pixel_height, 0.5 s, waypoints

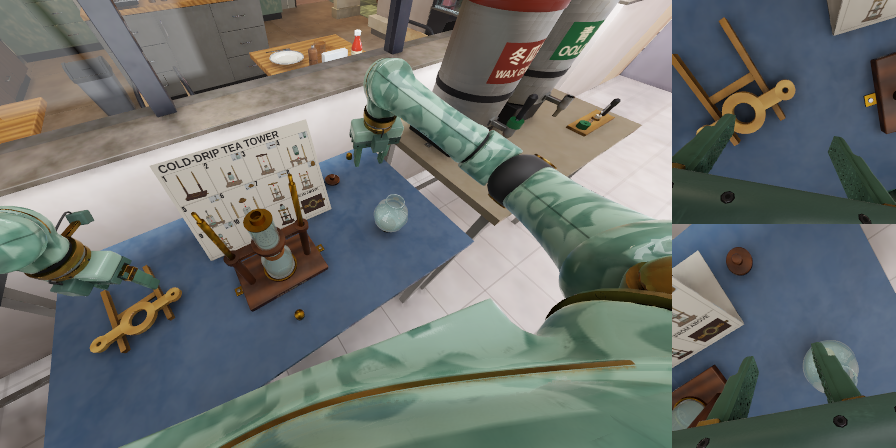R 88 399 482, -3 98 19, 98 -1 20, 55. L -442 464 164, -1 100 6, 100 1 0, 95. Base. Camera 637, 0 83 56, 100 0 0

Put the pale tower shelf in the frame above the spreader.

R368159237 L115312092492493500500 B500500500
